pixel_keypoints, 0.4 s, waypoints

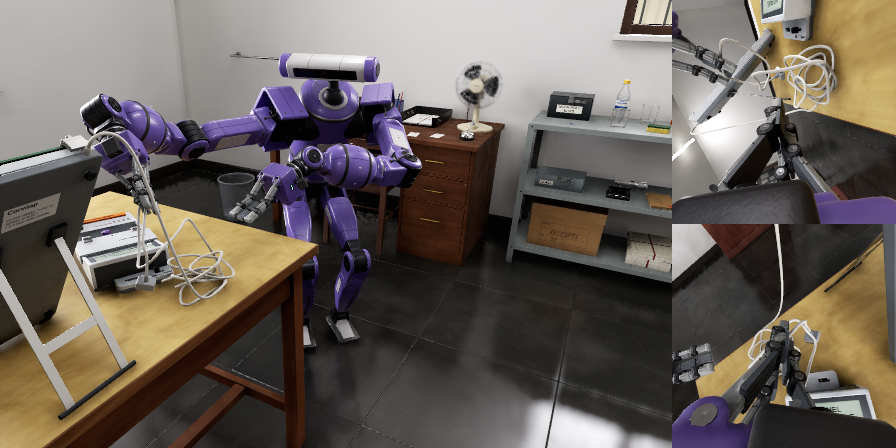R -415 -41 1067, 48 86 -18, -88 48 -9, 0. L -224 -22 1187, -60 60 -53, 21 75 62, 0. Camera 1376, 1 -92 -40

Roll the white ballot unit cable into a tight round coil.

R295396498324462507311469500 L440444500
